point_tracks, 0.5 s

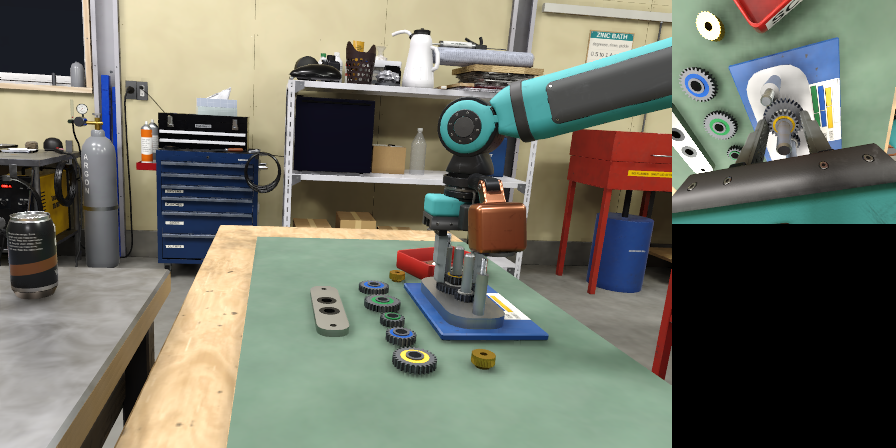R 187 77 799, -5 98 20, 99 3 12, 45. Camera 1098, 5 -98 -21
0: (464.0, 196.1, 0.775)
1: (435.6, 272.4, 0.795)
2: (475.8, 273.2, 0.803)

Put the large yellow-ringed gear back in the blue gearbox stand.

0: (468.3, 155.2, 0.755)
1: (437.6, 234.3, 0.776)
2: (480.7, 235.7, 0.784)
